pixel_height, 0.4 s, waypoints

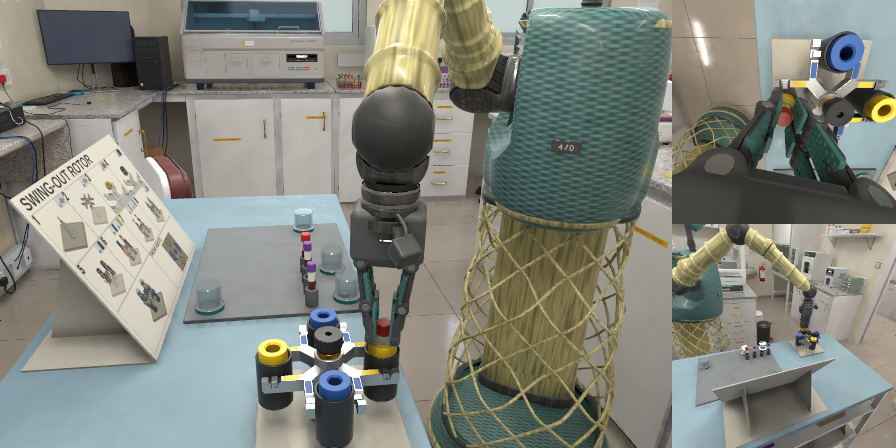R 60 330 517, 0 100 0, -99 0 16, 15. Camera 475, 0 37 93, 100 -1 0

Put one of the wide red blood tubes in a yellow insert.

R383320144500500500512
